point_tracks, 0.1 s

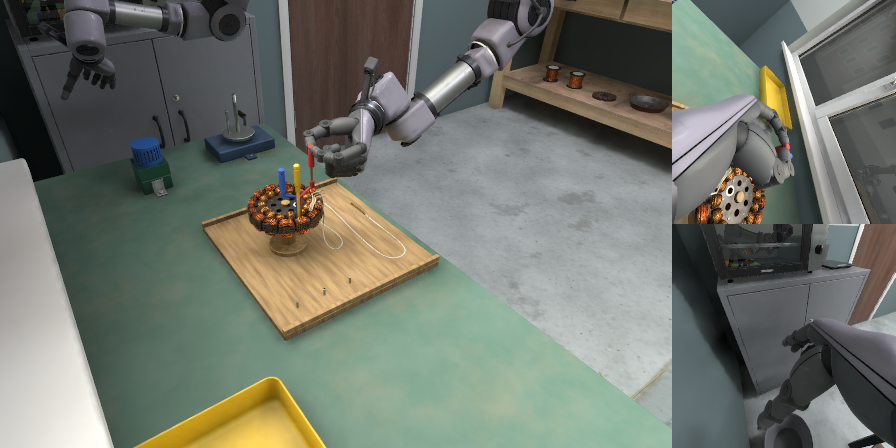R -635 -339 1179, -57 63 53, 10 -58 81, 96, tips 15 -12 123, 26 105 124, 5 106 125, -16 106 122, -40 102 103. L -44 -110 729, -90 26 -35, -42 -73 53, 0, tips 16 -35 108, 21 -54 109, 5 -44 67, -12 -42 59, -27 -39 54. Base. Camera 556, 0 -81 -58
0: (92.5, 45.4, 1.116)
1: (64.5, 94.0, 1.132)
2: (89.9, 77.6, 1.226)
3: (0.015, -0.012, 0.123)
4: (0.026, 0.105, 0.124)
5: (0.005, 0.106, 0.125)
6: (-0.016, 0.106, 0.122)
7: (-0.040, 0.102, 0.103)
10: (374.9, 135.5, 0.771)
11: (303.9, 146.9, 0.734)
12: (309.0, 155.5, 0.724)
13: (0.016, -0.035, 0.108)
14: (0.021, -0.054, 0.109)
15: (0.005, -0.044, 0.067)
16: (-0.012, -0.042, 0.059)
17: (-0.027, -0.039, 0.054)
base: (0.000, 0.000, 0.000)

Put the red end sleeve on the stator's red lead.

0: (92.5, 45.4, 1.115)
1: (64.4, 94.0, 1.132)
2: (89.8, 77.6, 1.225)
10: (374.7, 138.9, 0.774)
11: (304.0, 150.4, 0.738)
12: (309.2, 159.1, 0.727)
13: (0.017, -0.038, 0.107)
14: (0.021, -0.051, 0.108)
15: (0.005, -0.044, 0.066)
17: (-0.028, -0.039, 0.053)
